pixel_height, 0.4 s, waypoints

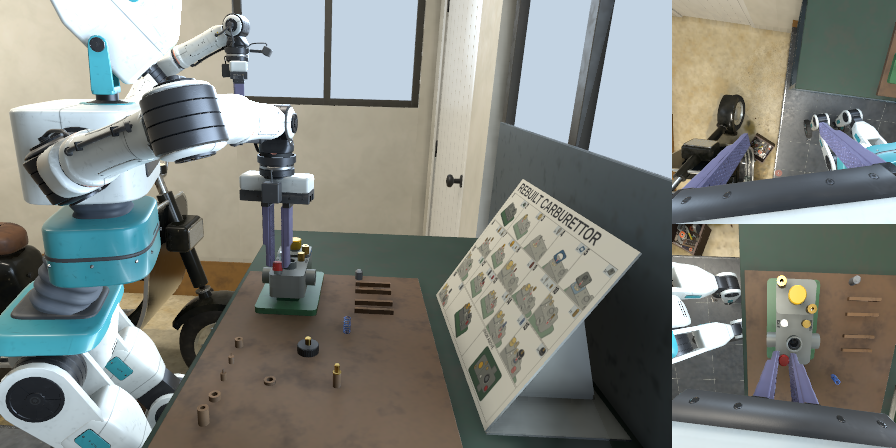R -102 341 869, 0 100 0, 99 0 -17, 19. L -279 137 1450, 0 100 0, 22 0 -98, 128. Base. Camera 455, 1 29 96, 100 -2 0

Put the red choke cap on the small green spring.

R277263103500500500490 L239120318 B500500500
